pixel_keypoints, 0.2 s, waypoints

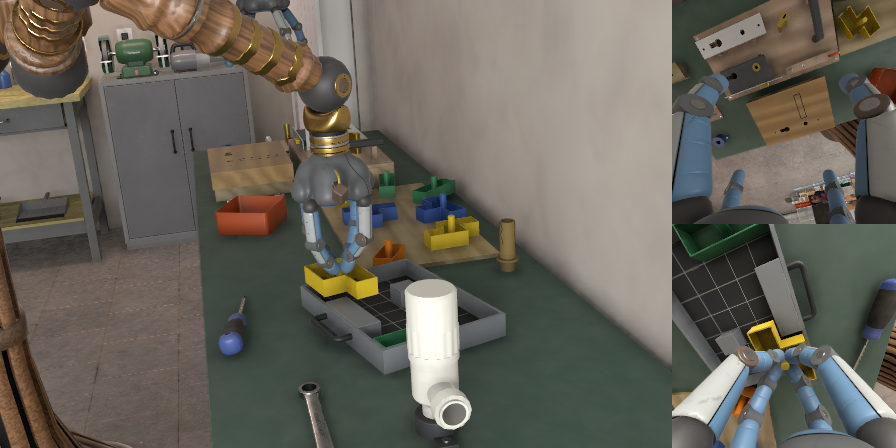R 6 59 1291, 8 94 32, -78 -14 61, 7, tips 0 -12 178, 14 0 178, 0 15 178, -13 0 178. L -171 -427 2048, 8 95 31, 58 21 -78, 195, tips 0 110 179, 110 0 179, 0 -110 179, -110 0 179. Base. Camera 551, -8 -95 -31

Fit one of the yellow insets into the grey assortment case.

R497453498508560502498557498t500519488i474500482m500471482r528500481 L427174500455250500411244500 B500500500
